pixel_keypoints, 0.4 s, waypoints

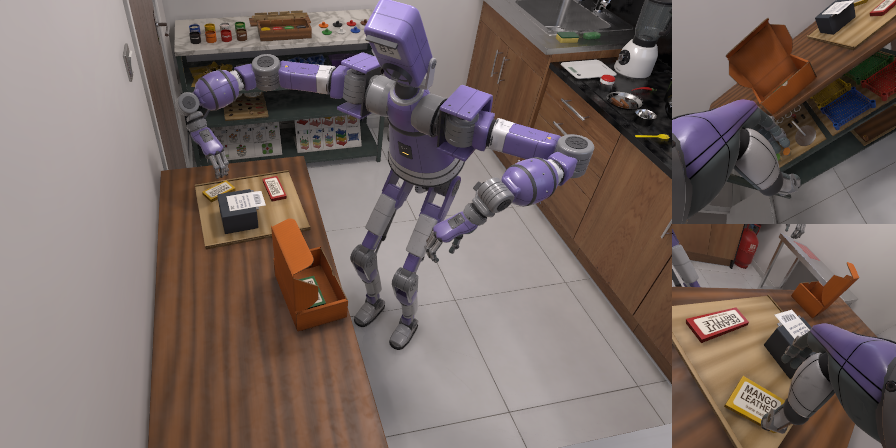R -401 -193 1784, -2 74 68, 67 51 -54, 74, tips 15 2 124, 21 91 125, 3 91 125, -12 92 121. L 294 74 1466, -2 74 68, 98 -13 17, 40, tips 15 -19 124, 21 -74 126, 4 -75 126, -13 -75 122. Base. Camera 2030, 2 -74 -67

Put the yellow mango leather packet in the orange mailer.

R378404534376438531390455534t500502500i500499500m501498500r500498500 L612490500t500500500i500500500m500500500
